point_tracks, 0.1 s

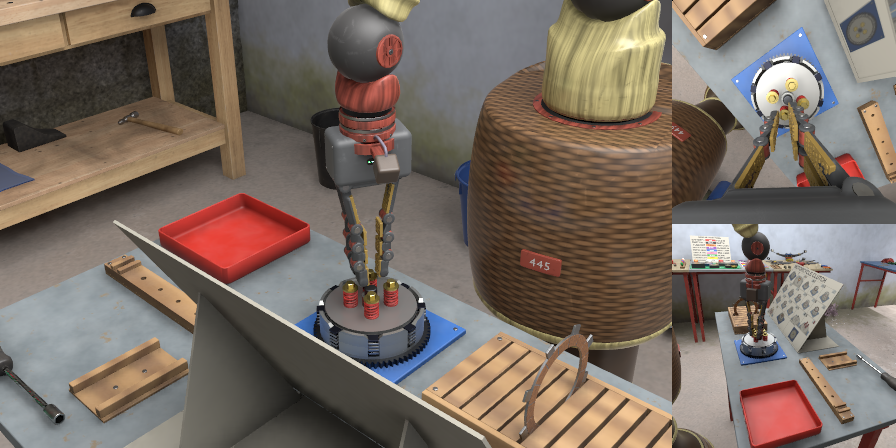R 43 48 988, 4 87 49, -97 16 -21, 16. Camera 620, -3 -87 -49
0: (367.5, 174.5, 0.929)
1: (383.1, 258.8, 0.992)
2: (355.4, 263.8, 0.984)

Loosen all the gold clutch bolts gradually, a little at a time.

0: (367.6, 175.4, 0.930)
1: (377.1, 260.7, 0.991)
2: (361.7, 263.4, 0.987)
